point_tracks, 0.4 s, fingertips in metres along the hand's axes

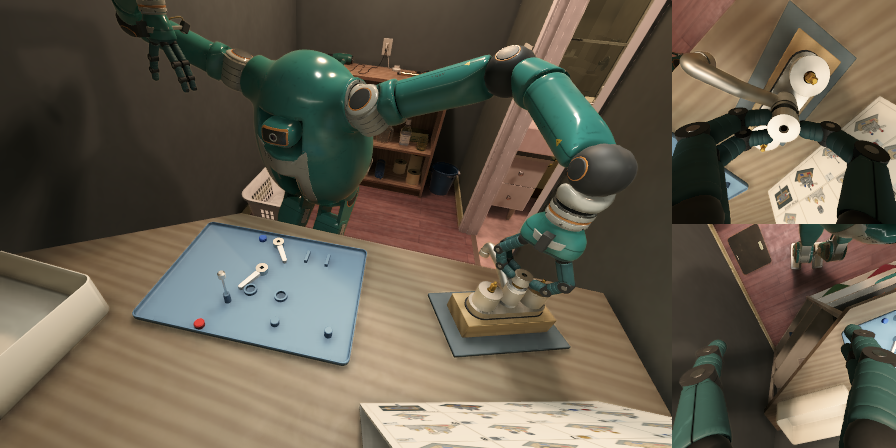R -441 -387 806, -6 78 62, 83 38 -40, 126, tips 0 -75 146, 12 74 147, -12 74 147. L 346 106 563, -7 76 64, 59 55 -59, 23, tips 0 22 129, 12 -19 130, -12 -18 131. Base. Camera 545, 7 -78 -63
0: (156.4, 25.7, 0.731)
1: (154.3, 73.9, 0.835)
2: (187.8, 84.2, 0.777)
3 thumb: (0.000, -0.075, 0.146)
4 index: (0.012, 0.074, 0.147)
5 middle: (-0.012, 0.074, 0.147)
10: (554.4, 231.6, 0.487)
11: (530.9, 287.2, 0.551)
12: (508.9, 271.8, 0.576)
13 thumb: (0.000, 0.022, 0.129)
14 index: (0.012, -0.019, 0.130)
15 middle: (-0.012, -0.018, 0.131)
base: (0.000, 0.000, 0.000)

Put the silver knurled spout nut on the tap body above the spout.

0: (156.5, 25.8, 0.731)
1: (154.4, 74.0, 0.835)
2: (187.8, 84.3, 0.777)
10: (552.9, 234.0, 0.490)
11: (525.9, 286.3, 0.558)
12: (511.4, 276.1, 0.575)
13 thumb: (0.000, 0.016, 0.127)
14 index: (0.012, -0.013, 0.128)
15 middle: (-0.012, -0.012, 0.129)
